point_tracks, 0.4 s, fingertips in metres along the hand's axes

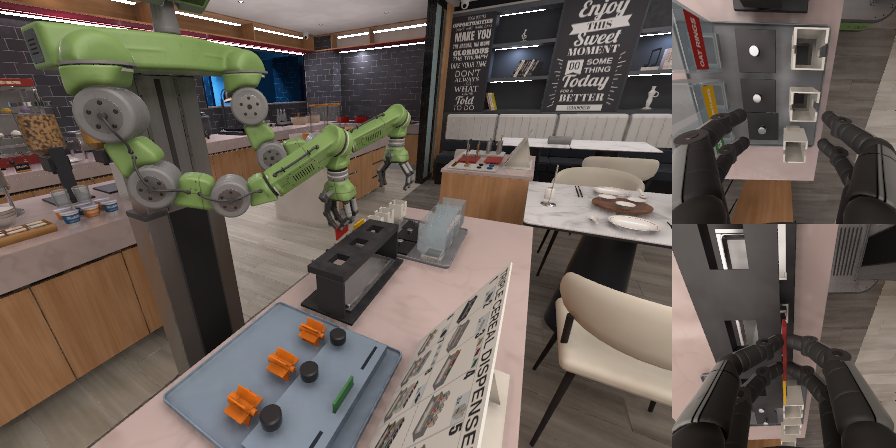R 18 0 930, 8 87 49, -85 -20 48, 0, tips 19 -6 146, 18 8 146, -18 8 146, -18 -6 146. L 234 -158 1203, 4 92 39, -85 -18 50, 84, tips 18 50 147, 18 -50 147, -18 -50 147, -18 50 147. Base. Camera 559, -3 -92 -39
0: (337.9, 186.9, 0.871)
1: (343.6, 223.6, 0.926)
2: (338.0, 222.3, 0.935)
3 thumb: (0.019, -0.006, 0.146)
4 index: (0.018, 0.008, 0.146)
5 middle: (-0.018, 0.008, 0.146)
6 ring: (-0.018, -0.006, 0.146)
10: (395.0, 153.0, 1.156)
11: (381.7, 182.0, 1.229)
12: (406.3, 184.9, 1.177)
13 thumb: (0.018, 0.050, 0.147)
14 index: (0.018, -0.050, 0.147)
15 middle: (-0.018, -0.050, 0.147)
16 ring: (-0.018, 0.050, 0.147)
base: (0.000, 0.000, 0.000)

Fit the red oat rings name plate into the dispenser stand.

0: (338.4, 189.5, 0.873)
1: (344.0, 226.0, 0.927)
2: (338.4, 224.7, 0.937)
3 thumb: (0.019, 0.024, 0.125)
4 index: (0.018, -0.034, 0.113)
5 middle: (-0.018, -0.035, 0.113)
6 ring: (-0.018, 0.035, 0.113)
10: (395.1, 153.0, 1.156)
11: (381.8, 182.0, 1.228)
12: (406.3, 185.0, 1.177)
